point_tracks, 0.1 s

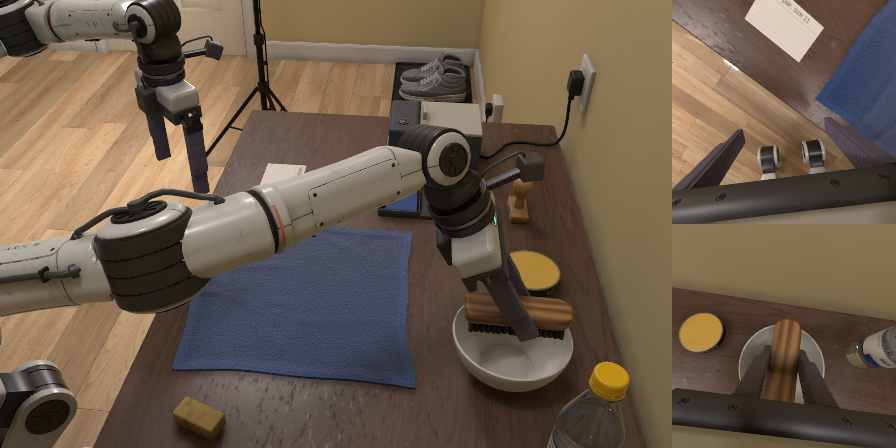R 233 113 805, 51 71 48, -12 61 -78, 41. L -261 -93 1095, 1 79 61, 62 48 -62, 128. Camera 688, -1 -79 -62
0: (484.4, 246.6, 0.747)
1: (520.2, 296.7, 0.829)
2: (525.2, 332.4, 0.781)
10: (168.5, 104.0, 1.021)
11: (201.7, 187.7, 1.049)
12: (160.7, 150.1, 1.141)

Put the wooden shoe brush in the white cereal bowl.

0: (480.8, 261.4, 0.761)
1: (516.5, 312.0, 0.839)
2: (520.5, 341.9, 0.799)
10: (168.5, 104.0, 1.021)
11: (201.6, 187.7, 1.049)
12: (160.6, 150.1, 1.141)
